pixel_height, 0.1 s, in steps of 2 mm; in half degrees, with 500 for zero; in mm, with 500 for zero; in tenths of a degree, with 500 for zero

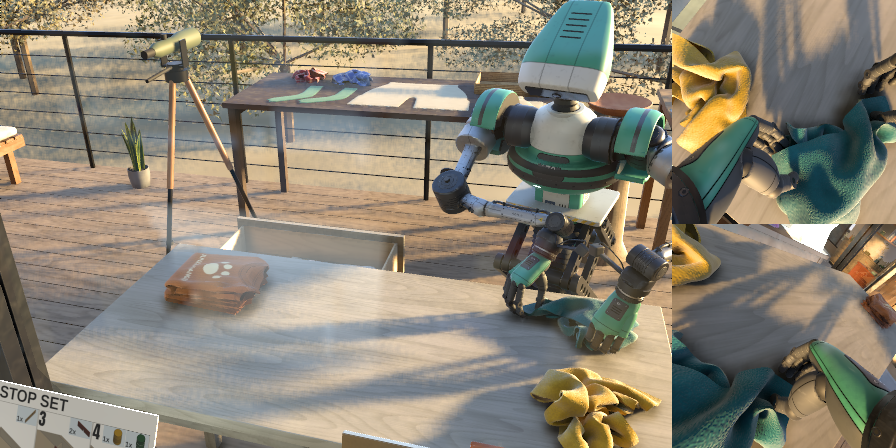R 448 913 1325, 9 99 -8, -93 6 -37, 34, tips 15 22 124, 21 71 125, 4 71 125, -12 72 122, -27 74 109. L 576 887 1192, 22 83 51, 69 -51 52, 40, tips 15 -19 124, 21 -74 125, 4 -74 125, -13 -75 122, -27 -77 110. Base. Camera 1733, -2 45 89, 100 4 0

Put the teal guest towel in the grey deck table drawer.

R528308410500500500498t500502500i500498500m500497500r500497500l500498500 L602330423500500500498t500497500i500502500m500502500r500502500l500502500 B500500500
